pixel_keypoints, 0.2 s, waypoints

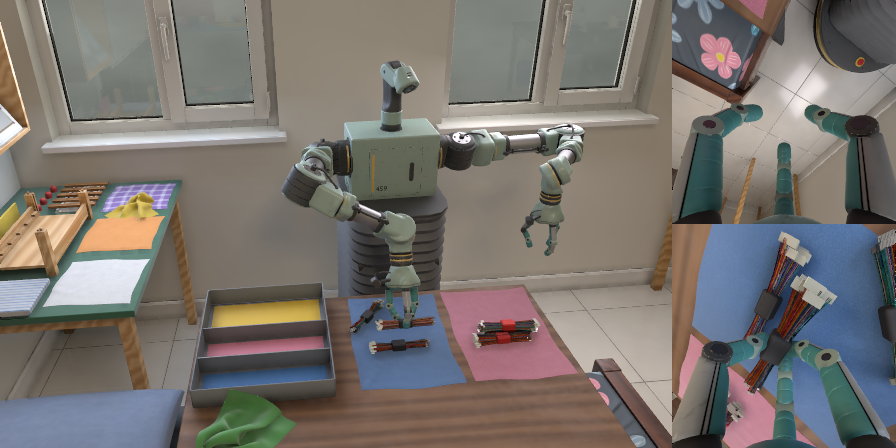R 180 255 1499, 6 100 7, -8 -7 99, 11, tips 0 -26 147, 5 5 147, -6 5 146. L 633 65 1743, 2 88 47, -92 -17 35, 55, tips 0 35 147, 31 -18 146, -31 -18 147. Base. Camera 973, -2 -88 -47

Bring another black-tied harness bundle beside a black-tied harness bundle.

R565585503567654504566652497t500517493i484488488m516489488 L710478500693527499714533501i500500500m500500500 B500500500
